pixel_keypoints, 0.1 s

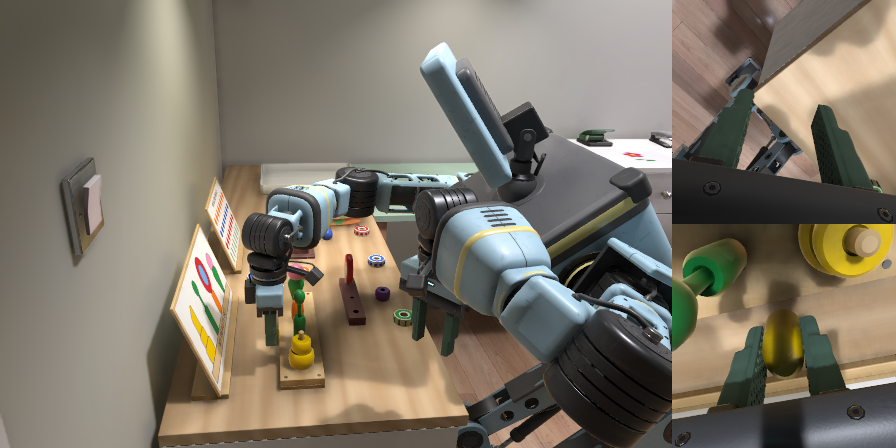R -124 210 1014, -2 92 39, 12 39 -91, 25. L 149 177 818, -2 92 38, -69 -29 66, 44. Base. Camera 647, 2 -92 -39

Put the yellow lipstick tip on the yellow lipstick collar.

R434562488437639483437654494 L603566500 B500500500
